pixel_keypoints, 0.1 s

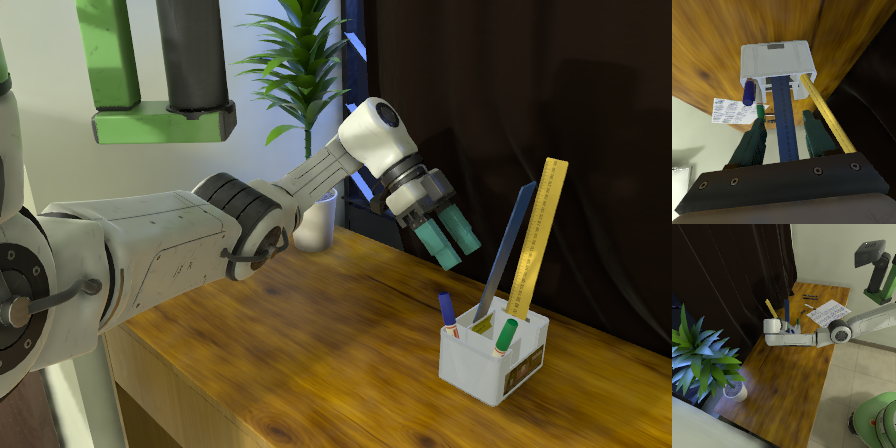R 180 40 880, 56 82 -12, 62 -33 71, 52. Camera 579, -2 -91 -41

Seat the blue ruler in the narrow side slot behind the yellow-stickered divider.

R555419501576544496615504527
